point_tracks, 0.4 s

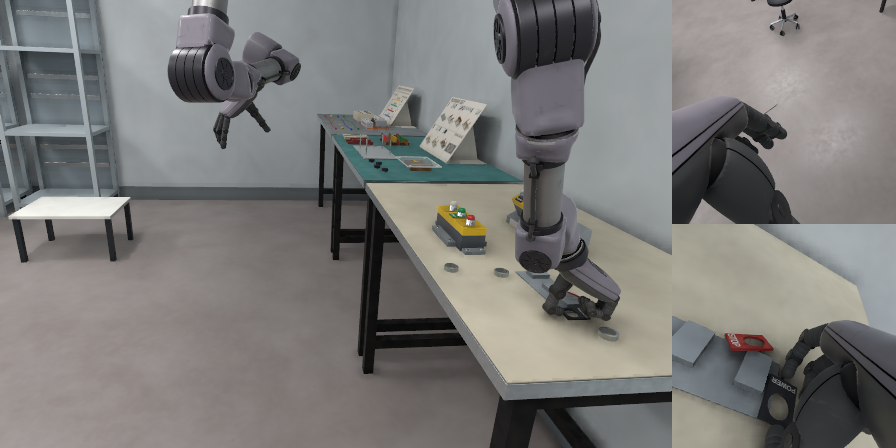R 428 167 809, -5 89 45, 100 6 -1, 29, tips 16 16 108, 24 76 110, 5 43 74, -11 40 66, -27 38 60. L -241 -238 1195, 19 76 62, 96 -27 3, 96, tips 15 12 123, 26 -105 124, 5 -106 125, -16 -106 122, -40 -102 103. Base. Camera 1211, 4 -94 -34
0: (594.8, 258.7, 0.755)
1: (560.6, 315.3, 0.810)
2: (588.0, 316.8, 0.809)
3: (0.016, 0.016, 0.108)
4: (0.024, 0.076, 0.110)
5: (0.005, 0.043, 0.074)
6: (-0.011, 0.040, 0.066)
7: (-0.027, 0.038, 0.060)
10: (228.6, 90.4, 1.120)
11: (265.2, 127.3, 1.197)
12: (222.7, 138.9, 1.193)
13: (0.015, 0.012, 0.123)
14: (0.026, -0.105, 0.124)
15: (0.005, -0.106, 0.125)
16: (-0.016, -0.106, 0.122)
17: (-0.040, -0.102, 0.103)
base: (0.000, 0.000, 0.000)

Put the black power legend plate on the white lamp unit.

0: (594.2, 260.0, 0.757)
1: (560.7, 316.4, 0.811)
2: (586.8, 317.9, 0.811)
3: (0.016, 0.019, 0.108)
4: (0.024, 0.074, 0.109)
5: (0.005, 0.044, 0.074)
6: (-0.011, 0.040, 0.067)
